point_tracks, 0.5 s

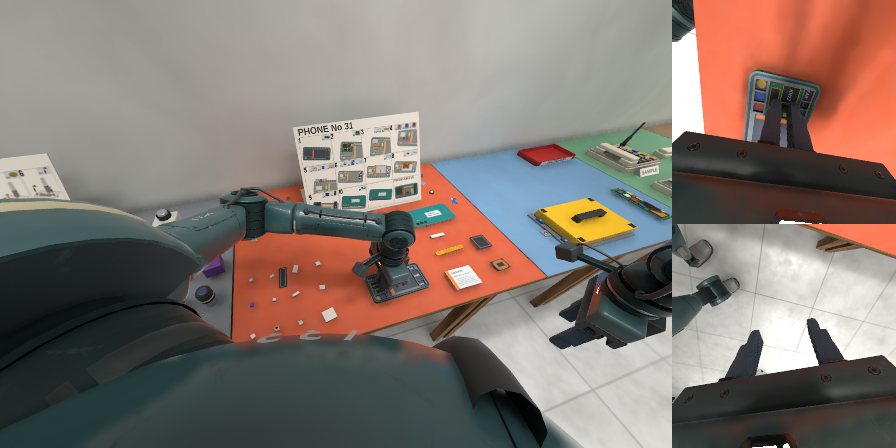R 413 187 407, 0 69 73, 73 -50 47, 56. L 122 155 596, 0 69 73, -30 -70 65, 9. Base. Head 28 47. Camera 558, 0 -68 -73
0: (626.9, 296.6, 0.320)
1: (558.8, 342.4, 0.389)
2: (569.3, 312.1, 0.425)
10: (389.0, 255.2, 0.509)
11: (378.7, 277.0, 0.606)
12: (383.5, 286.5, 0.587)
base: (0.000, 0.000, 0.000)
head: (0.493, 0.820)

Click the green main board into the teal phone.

0: (626.3, 296.1, 0.321)
1: (558.5, 342.0, 0.390)
2: (568.9, 311.7, 0.426)
10: (388.9, 254.9, 0.509)
11: (378.4, 276.2, 0.608)
12: (384.0, 287.3, 0.585)
base: (0.000, 0.000, -0.001)
